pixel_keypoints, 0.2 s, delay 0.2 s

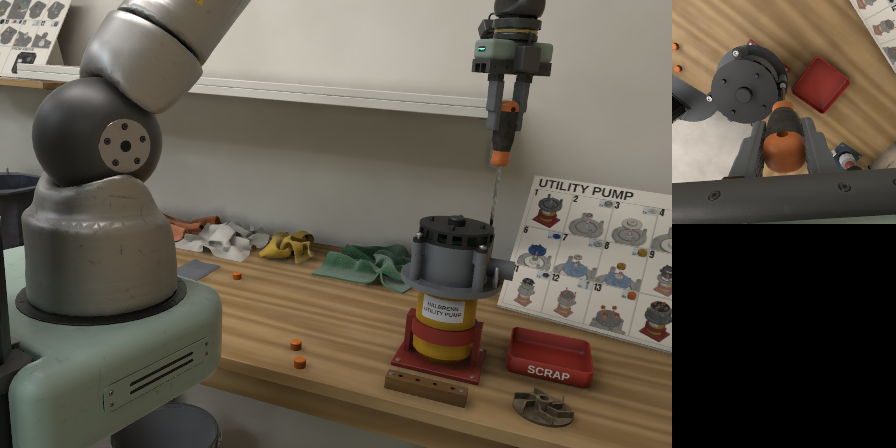R 262 -157 887, -5 97 25, 94 -4 34, 31. Base. Camera 448, 7 -97 -25

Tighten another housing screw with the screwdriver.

R676227498658348492672348505
